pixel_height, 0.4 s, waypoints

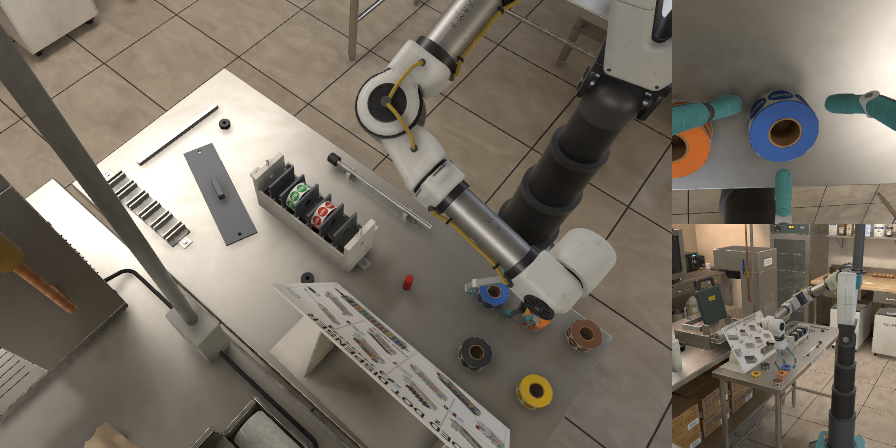R 328 975 383, -13 97 21, -47 -25 84, 78, tips 0 -45 199, 39 22 200, -39 22 199. Base. Camera 998, 1 88 48, 100 -1 0

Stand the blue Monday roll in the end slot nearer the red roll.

R493291021500500500494t500506501i496498500m505498500 B500500500
